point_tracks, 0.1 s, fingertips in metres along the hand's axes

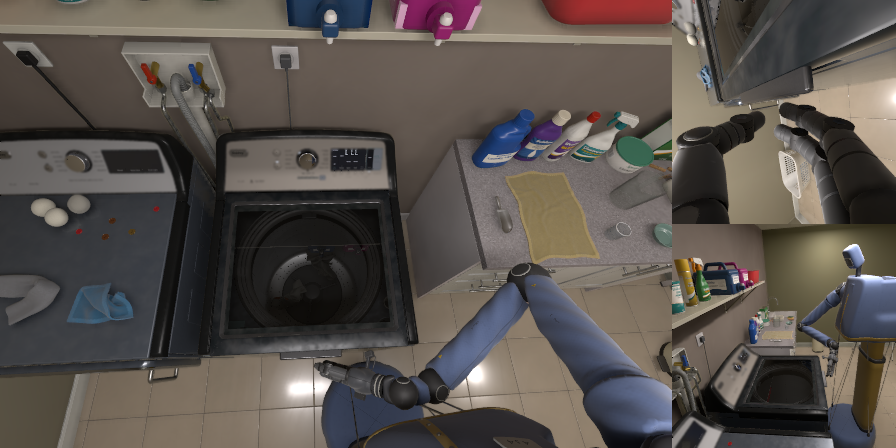R -30 463 995, -80 3 59, 53 49 69, 14, tips 0 -36 175, 15 3 177, -15 -2 175. Camera 2060, 5 -40 -92
0: (357.5, 377.9, 0.924)
1: (322.7, 366.9, 0.983)
2: (328.6, 368.7, 1.007)
3 thumb: (0.000, -0.036, 0.175)
4 index: (0.015, 0.003, 0.177)
5 middle: (-0.015, -0.002, 0.175)

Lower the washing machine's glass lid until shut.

0: (358.6, 380.7, 0.887)
1: (320.3, 368.3, 0.938)
2: (330.6, 371.4, 0.978)
3 thumb: (0.000, -0.045, 0.176)
4 index: (0.015, 0.020, 0.177)
5 middle: (-0.015, 0.017, 0.177)
